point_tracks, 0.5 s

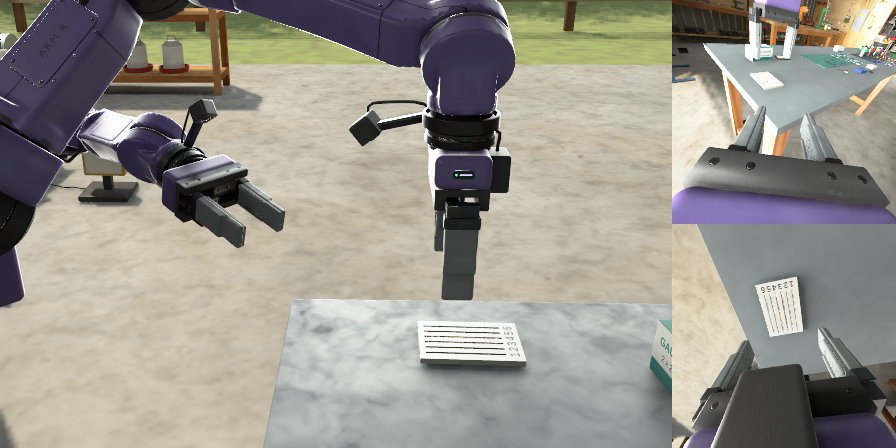R 115 37 705, 1 92 40, -6 40 -92, 94. L -94 1 837, 71 48 -52, -69 30 -66, 50. Camera 411, -1 -92 -40
0: (458.4, 143.7, 0.657)
1: (446.8, 236.8, 0.757)
2: (456.8, 288.3, 0.653)
10: (192.7, 177.5, 0.899)
11: (231.2, 232.8, 0.813)
12: (276.8, 215.0, 0.860)

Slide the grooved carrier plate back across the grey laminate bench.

0: (458.1, 142.7, 0.657)
1: (446.2, 236.0, 0.756)
2: (456.2, 287.4, 0.652)
10: (192.8, 177.7, 0.899)
11: (231.2, 232.8, 0.813)
12: (276.9, 215.1, 0.860)
